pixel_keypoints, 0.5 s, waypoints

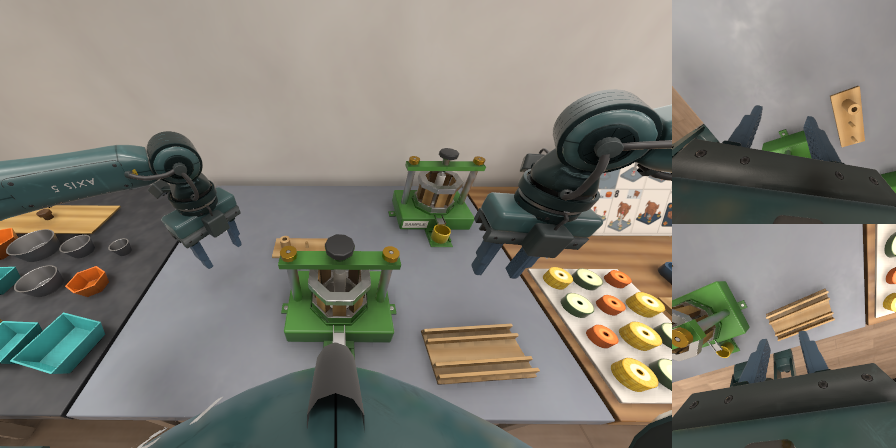R 246 66 368, -1 73 68, 99 8 -8, 41. L -235 55 494, 0 73 68, 58 -56 59, 59. Base. Head 0 43. Camera 527, 0 -73 -68

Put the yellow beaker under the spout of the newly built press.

done
